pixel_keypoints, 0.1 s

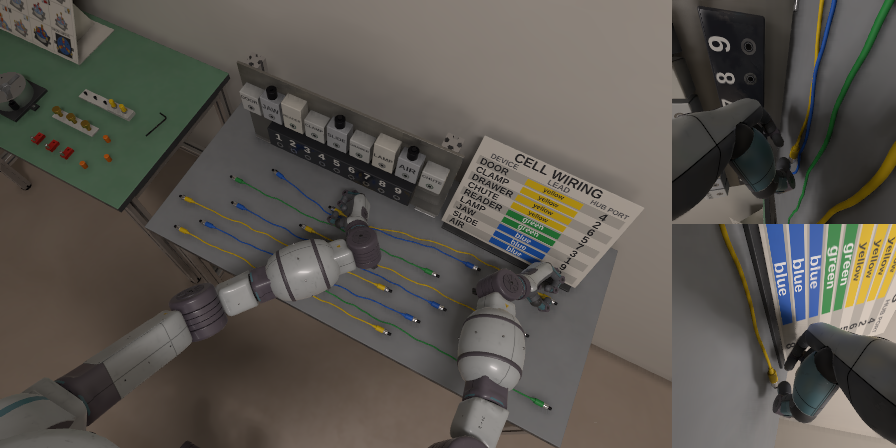R 608 203 1284, 69 61 40, 53 -80 29, 11, tips 24 36 133, 26 81 135, 8 54 93. L 0 -52 1404, -65 -15 74, -52 81 -29, 10, tips 24 -36 133, 26 -80 135, 8 -54 93. Base. Camera 1279, 0 -42 -91

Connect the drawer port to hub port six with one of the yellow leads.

R693573506713614506716604504t500501500i500497500m500500500 L525483505496478506500470504t500499500i500502500m500500499 B500500500
